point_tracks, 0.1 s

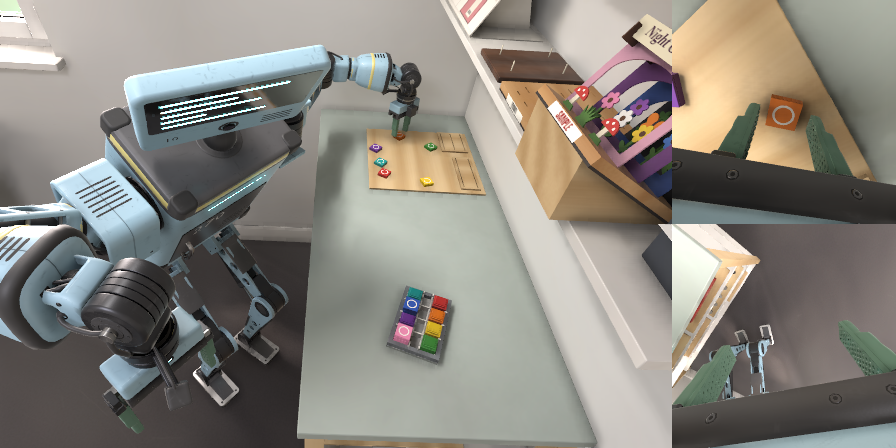R -227 231 586, -5 72 70, -62 52 -58, 110. L 237 -347 1549, -5 72 69, 74 -43 51, 50. Base. Camera 856, 5 -72 -70
0: (151.2, 343.7, 0.502)
1: (210.0, 355.1, 0.623)
2: (130.8, 424.9, 0.548)
10: (404.4, 99.5, 1.466)
11: (405.2, 126.4, 1.567)
12: (392.6, 132.5, 1.531)
base: (0.000, 0.000, 0.000)

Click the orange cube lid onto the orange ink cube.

0: (151.3, 343.6, 0.502)
1: (210.1, 355.0, 0.624)
2: (130.9, 424.8, 0.548)
10: (404.0, 102.8, 1.473)
11: (405.0, 129.3, 1.574)
12: (392.3, 135.4, 1.539)
